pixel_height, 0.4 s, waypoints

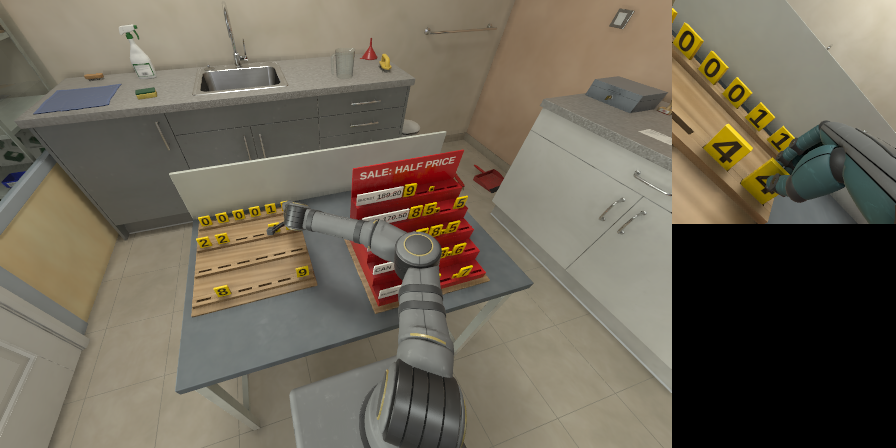R -154 638 638, -8 97 25, -27 -26 93, 3, tips 12 32 105, 18 48 105, 3 48 106. Base. Head -17 46. Camera 699, 0 72 70, 100 0 0

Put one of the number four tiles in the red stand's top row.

R311199194499500499497t501505498i500497499m500498499 E500500
